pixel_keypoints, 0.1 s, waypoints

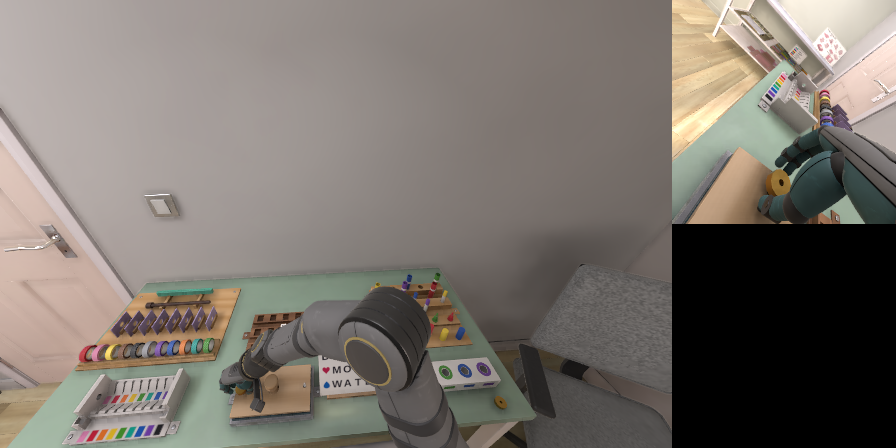R -245 423 571, -1 84 54, -99 -7 9, 34, tips 12 16 104, 18 62 106, 4 62 105. Base. Camera 723, 0 -85 -53

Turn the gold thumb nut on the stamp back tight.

R394708505417730537393758468t500500500i500500500m500500500 B500500500
